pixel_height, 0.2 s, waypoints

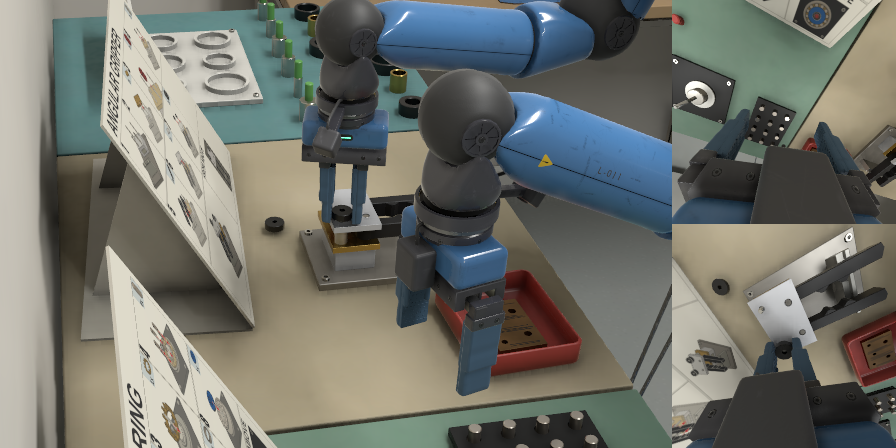R 32 677 1132, 0 100 0, 100 0 -6, 24. L 116 607 788, 0 100 0, -45 0 89, 94. Base. Camera 770, 2 52 85, 100 -4 0

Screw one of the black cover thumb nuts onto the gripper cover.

R341208093500555500476 L441343162 B500500500
